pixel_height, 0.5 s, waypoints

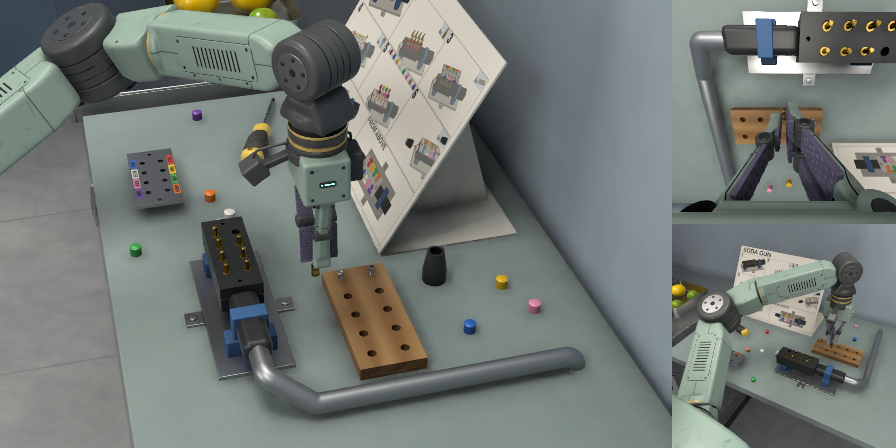R -16 790 1013, 1 100 0, -26 0 97, 4. Camera 905, 0 60 80, 100 0 0

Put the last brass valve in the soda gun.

R251202122500500501496
